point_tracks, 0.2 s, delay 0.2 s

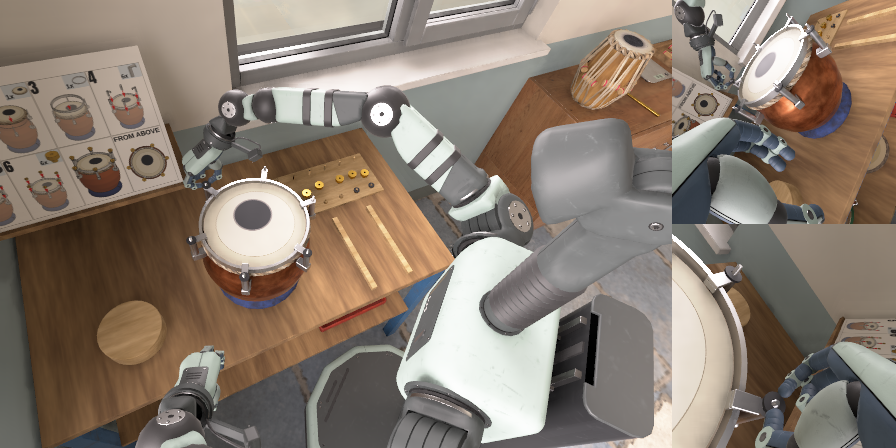R -294 -88 896, -13 54 83, -84 39 -38, 6, tips 14 25 90, 15 52 92, 5 37 57, -8 35 50. L -193 254 634, -10 54 84, 9 84 -53, 43, tips 13 -12 105, 20 -67 105, 5 -67 105, -8 -34 55. Base. Camera 1012, 13 -54 -83
0: (195.5, 146.6, 0.796)
1: (209.9, 181.7, 0.901)
2: (198.6, 185.9, 0.891)
3: (0.014, 0.025, 0.090)
4: (0.015, 0.052, 0.092)
5: (0.005, 0.037, 0.057)
6: (-0.008, 0.035, 0.050)
10: (199.5, 364.3, 0.534)
11: (212.1, 404.1, 0.617)
12: (214.9, 362.1, 0.651)
13: (0.013, -0.012, 0.105)
14: (0.020, -0.067, 0.105)
15: (0.005, -0.067, 0.105)
16: (-0.008, -0.034, 0.055)
base: (0.000, 0.000, 0.000)

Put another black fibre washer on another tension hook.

0: (196.0, 149.5, 0.802)
1: (208.9, 184.5, 0.906)
2: (200.4, 187.7, 0.898)
3: (0.015, 0.028, 0.089)
4: (0.016, 0.048, 0.090)
5: (0.005, 0.037, 0.056)
10: (199.7, 364.2, 0.534)
11: (212.3, 403.9, 0.617)
12: (215.1, 362.0, 0.651)
14: (0.020, -0.068, 0.105)
15: (0.005, -0.068, 0.105)
16: (-0.008, -0.033, 0.055)
